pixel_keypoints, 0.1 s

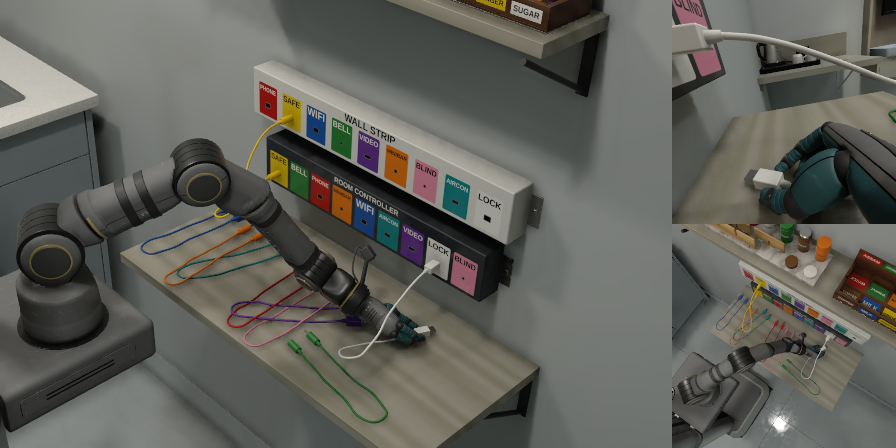R 146 196 1760, 74 36 57, 34 53 -78, 9, tips 14 24 104, 13 55 106, 5 36 63. Base. Camera 1139, 3 -83 -55

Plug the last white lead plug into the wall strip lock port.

R532629500576654499581665502t499503500i500495500m500500500
